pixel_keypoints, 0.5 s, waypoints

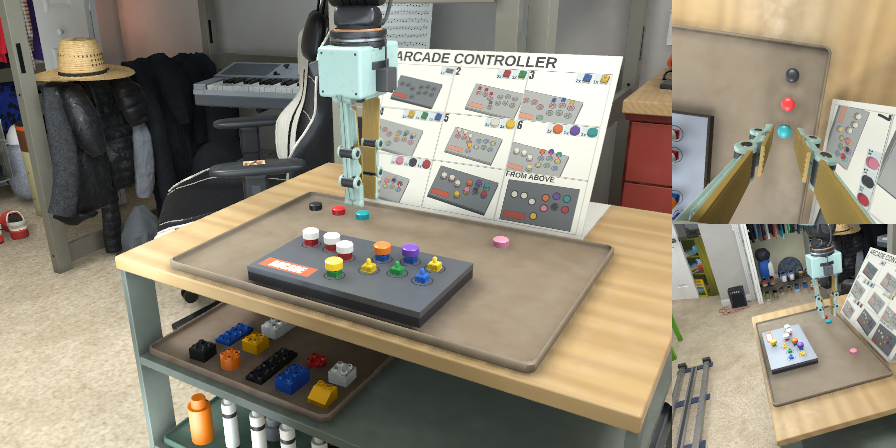R 44 -61 1142, 3 93 35, 56 -31 77, 35. Camera 418, -4 -93 -36

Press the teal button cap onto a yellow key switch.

R523355504516464505533451504
